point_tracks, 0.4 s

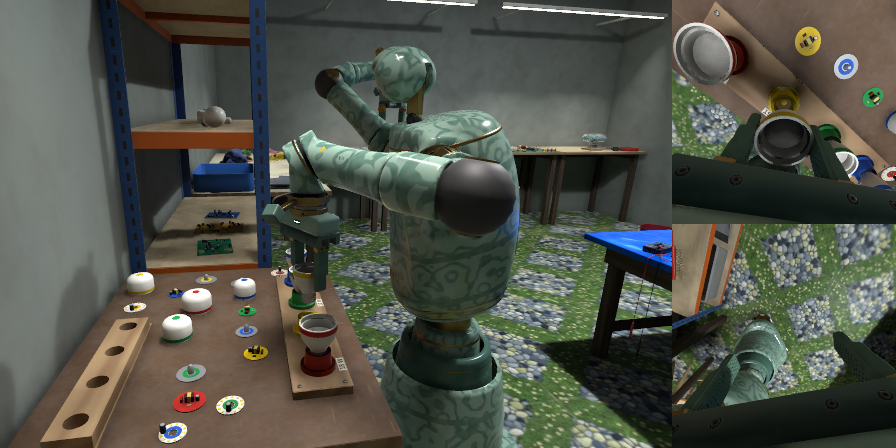R 201 -343 1516, -2 97 26, 65 -19 74, 110. L -48 95 739, -2 96 27, -64 -22 74, 54. Base. Camera 411, 2 -96 -27
0: (392.4, 93.3, 1.485)
1: (380.2, 128.4, 1.468)
2: (400.2, 127.7, 1.564)
10: (307.8, 210.9, 0.706)
11: (296.0, 270.7, 0.766)
12: (320.8, 283.8, 0.711)
base: (0.000, 0.000, 0.000)

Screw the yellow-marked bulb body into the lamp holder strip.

0: (392.3, 93.3, 1.485)
1: (380.2, 128.4, 1.468)
2: (400.1, 127.7, 1.564)
10: (308.2, 221.4, 0.711)
11: (297.3, 280.5, 0.769)
12: (319.9, 293.2, 0.718)
